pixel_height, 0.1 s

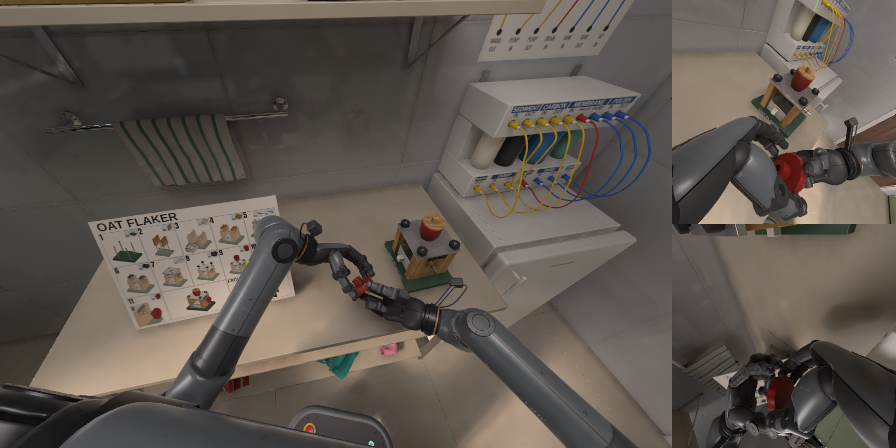R 68 487 261, -86 -46 21, -36 84 40, 48, tips 16 14 124, 26 77 125, 6 79 124, -13 40 58. L 55 478 266, 62 51 -60, -45 -40 -80, 70, tips 17 -3 124, 27 -88 125, 6 -90 125, -13 -41 60. Base. Camera 648, 0 73 68, 100 0 0

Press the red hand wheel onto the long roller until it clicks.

R365285161500500500485t505545485i498476494m500477493r500501499 L359281171500500500503t500502500i500497500m500499500r500501504 B500500500
